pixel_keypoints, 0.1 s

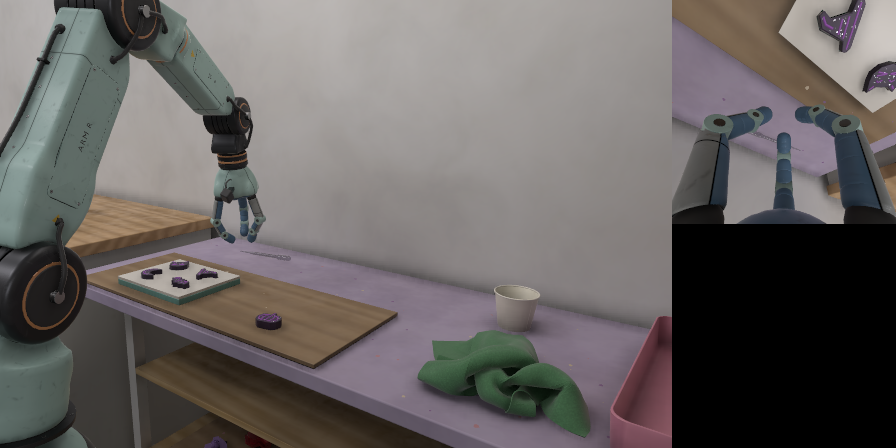R -201 22 1107, 5 93 36, -86 -14 48, 31, tips 0 -24 146, 20 12 146, -20 12 146. Camera 357, 1 -98 -22

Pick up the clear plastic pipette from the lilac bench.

R417433538435511543412509535t500501500i500500500m500500500
